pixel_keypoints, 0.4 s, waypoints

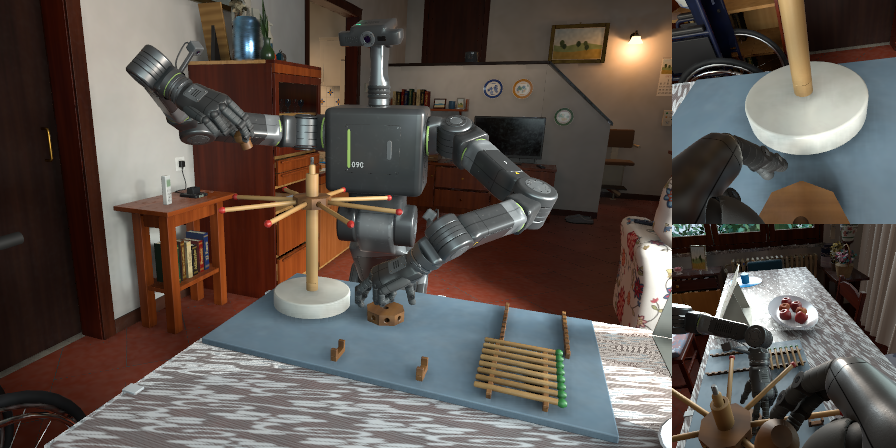R -202 -190 1015, 51 65 56, 67 11 -74, 29, tips 15 25 125, 24 70 125, 6 69 125, -10 43 56, -22 42 51. L 110 165 1047, 0 77 64, 100 1 -2, 95, tips 15 9 124, 23 -101 126, 6 -102 125, -10 -40 66, -21 -39 59. Base. Camera 476, 1 -97 -24

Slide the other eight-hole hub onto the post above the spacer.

R367297500400366495408365505t501512497i499495499m500494498r500499500l500500500 L552569515572628513523627513t500500500i500498500m500500500l500500500 B500500500
